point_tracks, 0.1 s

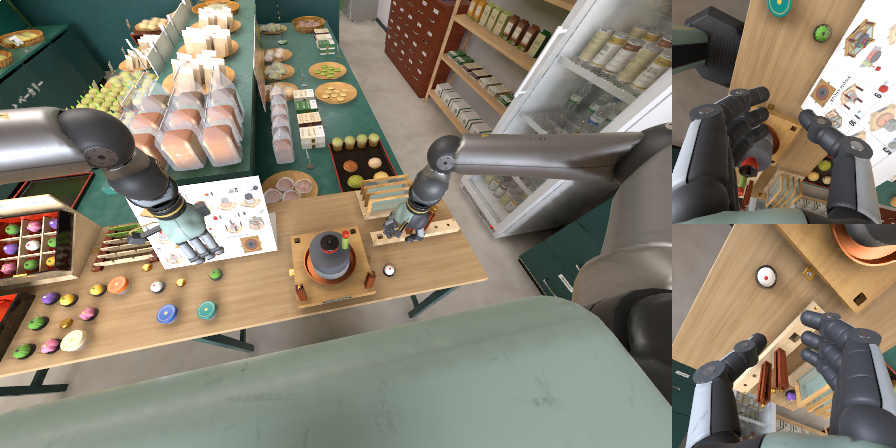R 206 32 715, -5 53 85, -83 -49 26, 36, tips 0 -28 145, 23 26 146, 0 26 147, -23 26 147. L -321 52 561, 1 56 83, -52 -71 48, 31, tips 0 25 145, 23 -24 146, 0 -24 146, -23 -23 146. Base. Camera 804, 0 -55 -83
0: (412.3, 211.5, 0.613)
1: (407.5, 237.4, 0.708)
2: (391.6, 228.6, 0.722)
3: (0.000, -0.028, 0.145)
4: (0.023, 0.026, 0.146)
5: (0.000, 0.026, 0.147)
6: (-0.023, 0.026, 0.147)
10: (178.7, 216.0, 0.461)
11: (204.3, 236.4, 0.573)
12: (209.3, 251.8, 0.549)
13: (0.000, 0.025, 0.145)
14: (0.023, -0.024, 0.146)
15: (0.000, -0.024, 0.146)
16: (-0.023, -0.023, 0.146)
base: (0.000, 0.000, 0.000)

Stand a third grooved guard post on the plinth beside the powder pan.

0: (420.0, 202.1, 0.636)
1: (413.4, 229.4, 0.729)
2: (400.3, 217.9, 0.750)
4: (0.023, 0.026, 0.147)
10: (178.6, 215.9, 0.461)
11: (204.3, 236.3, 0.573)
12: (209.2, 251.8, 0.549)
16: (-0.023, -0.023, 0.147)
